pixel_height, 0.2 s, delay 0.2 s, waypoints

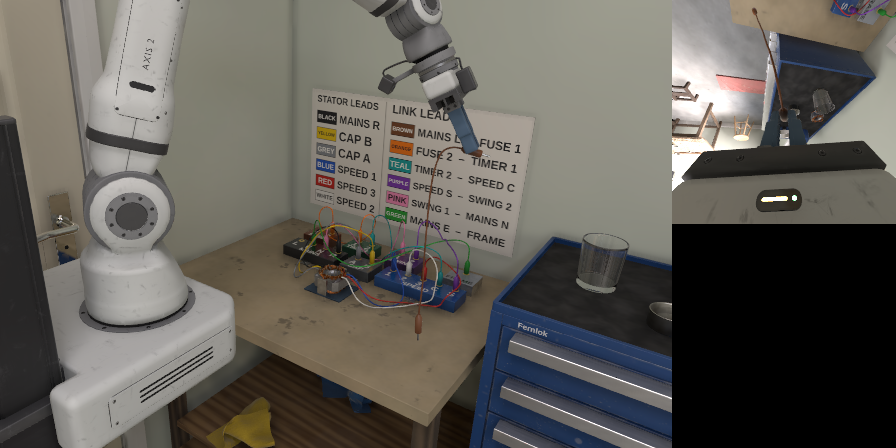R 224 192 867, 47 87 -17, 33 1 95, 11. Base. Camera 602, 1 36 93, 100 -3 0

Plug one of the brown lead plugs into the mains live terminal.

R469143411500500500489 B500500500
